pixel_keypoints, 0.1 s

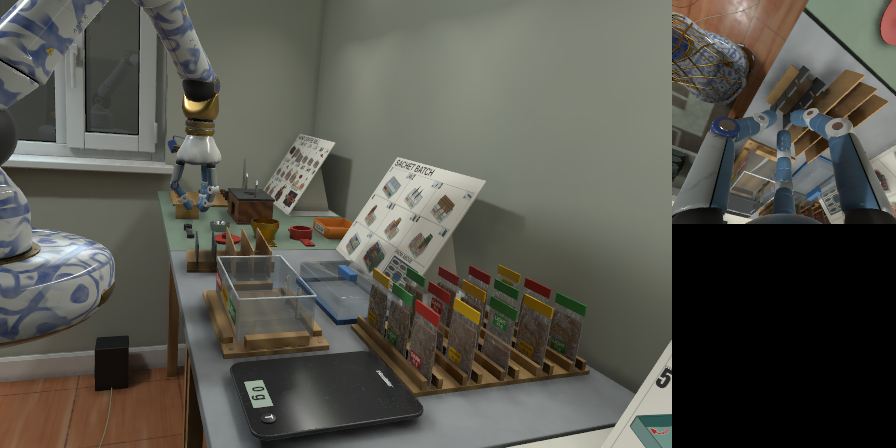R -301 -44 1102, -9 97 22, 91 -1 42, 19, tips 0 -18 146, 15 9 147, -15 9 147. Base. Camera 367, 9 -97 -21

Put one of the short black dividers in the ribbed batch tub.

R365397505352479504373479505i500500501m500500501 B500500500
